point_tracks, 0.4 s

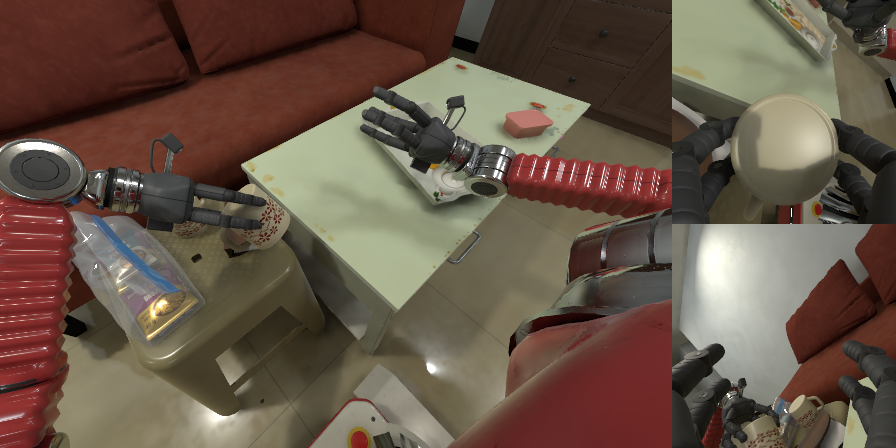R 66 -197 475, -90 -44 -2, 7 -18 98, 106, tips 18 -61 146, 18 61 147, -18 61 147, -18 -61 147. L -157 -23 459, 76 13 64, 63 13 -77, 71, tips 19 44 146, 18 -43 146, -18 -42 147, -18 44 146. Camera 927, 0 -61 -79
0: (431.6, 142.6, 0.477)
1: (374.6, 103.8, 0.414)
2: (369.7, 120.1, 0.537)
3: (0.018, -0.061, 0.146)
4: (0.018, 0.061, 0.147)
5: (-0.018, 0.061, 0.147)
6: (-0.018, -0.061, 0.147)
10: (163.2, 195.9, 0.383)
11: (254.7, 212.2, 0.424)
12: (235.5, 207.6, 0.494)
13: (0.019, 0.044, 0.146)
14: (0.018, -0.043, 0.146)
15: (-0.018, -0.042, 0.147)
16: (-0.018, 0.044, 0.146)

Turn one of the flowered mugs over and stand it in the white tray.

0: (433.0, 146.7, 0.474)
1: (376.0, 106.7, 0.411)
2: (370.6, 124.4, 0.535)
3: (0.018, -0.062, 0.147)
10: (178.8, 178.3, 0.399)
11: (265.2, 178.7, 0.426)
12: (253.9, 188.3, 0.492)
13: (0.018, 0.028, 0.145)
14: (0.018, -0.016, 0.142)
15: (-0.018, -0.016, 0.142)
16: (-0.018, 0.016, 0.142)
